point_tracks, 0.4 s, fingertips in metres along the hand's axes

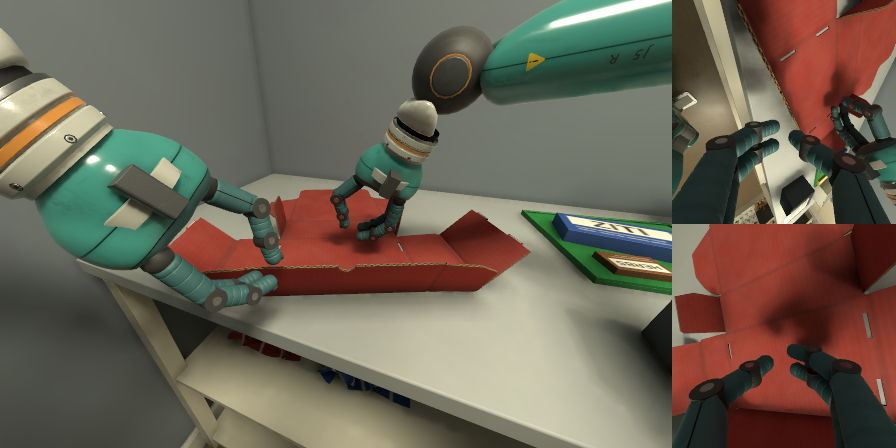R 35 4 382, -34 65 68, 92 38 9, 15, tips 0 -20 143, 12 11 146, -12 14 146. L -74 42 227, 47 52 71, 36 -85 39, 9, tips 0 14 146, 12 -13 147, -12 -13 147. Base. Head 0 28. Camera 1064, 0 -88 -47
0: (391.1, 167.4, 0.300)
1: (345.9, 221.2, 0.380)
2: (364.7, 229.2, 0.383)
3 thumb: (0.000, -0.020, 0.143)
4 index: (0.012, 0.011, 0.146)
5 middle: (-0.012, 0.014, 0.146)
10: (127.8, 190.6, 0.142)
11: (268.4, 252.0, 0.232)
12: (254.4, 278.6, 0.221)
13 thumb: (0.000, 0.014, 0.146)
14 index: (0.012, -0.013, 0.147)
15 middle: (-0.012, -0.013, 0.147)
base: (0.000, 0.000, 0.000)
head: (0.002, 0.488)

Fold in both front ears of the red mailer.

0: (408.7, 136.2, 0.263)
1: (362.1, 200.8, 0.357)
2: (394.2, 215.9, 0.346)
3 thumb: (0.000, -0.028, 0.145)
4 index: (0.012, 0.024, 0.147)
5 middle: (-0.012, 0.026, 0.147)
10: (109.7, 177.3, 0.139)
11: (264.5, 235.5, 0.234)
12: (238.8, 282.1, 0.214)
13 thumb: (0.000, 0.025, 0.145)
14 index: (0.012, -0.023, 0.147)
15 middle: (-0.012, -0.024, 0.147)
